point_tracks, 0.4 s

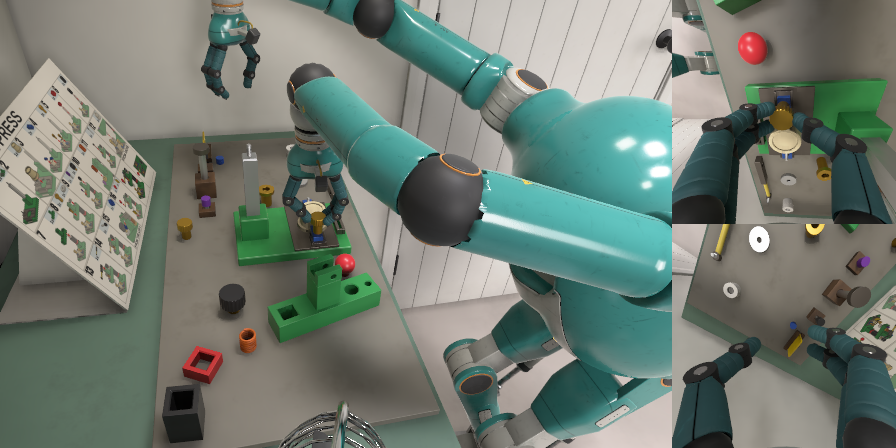R -210 -286 1005, -5 79 61, -65 44 -62, 51, tips 0 -35 145, 12 34 146, -12 34 146. L -34 -16 853, 0 76 65, -99 7 -9, 18, tips 0 17 145, 12 -17 146, -12 -17 147. Base. Camera 599, 5 -79 -61
0: (228.4, 24.3, 0.932)
1: (246.6, 80.2, 1.027)
2: (219.8, 89.3, 0.983)
3: (0.000, -0.035, 0.145)
4: (0.012, 0.034, 0.146)
5: (-0.012, 0.034, 0.146)
10: (313.9, 155.4, 0.775)
11: (305.0, 214.5, 0.851)
12: (326.3, 213.0, 0.855)
13: (0.000, 0.017, 0.145)
14: (0.012, -0.017, 0.146)
15: (-0.012, -0.017, 0.147)
base: (0.000, 0.000, 0.000)

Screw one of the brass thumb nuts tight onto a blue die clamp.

0: (228.1, 24.6, 0.932)
1: (246.4, 80.5, 1.027)
2: (219.6, 89.7, 0.983)
10: (311.9, 153.7, 0.779)
11: (309.3, 211.1, 0.859)
12: (319.2, 216.0, 0.848)
13: (0.000, -0.006, 0.134)
14: (0.012, 0.002, 0.138)
15: (-0.012, 0.004, 0.138)
